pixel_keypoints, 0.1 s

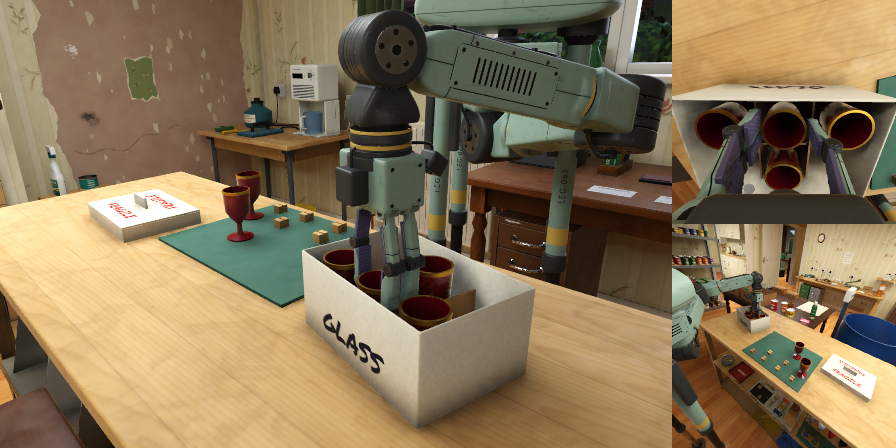R 50 64 546, 3 94 34, -52 -28 81, 58. Base. Camera 1208, -3 -94 -34

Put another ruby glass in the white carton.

R539375487564555476518516497 B500500500
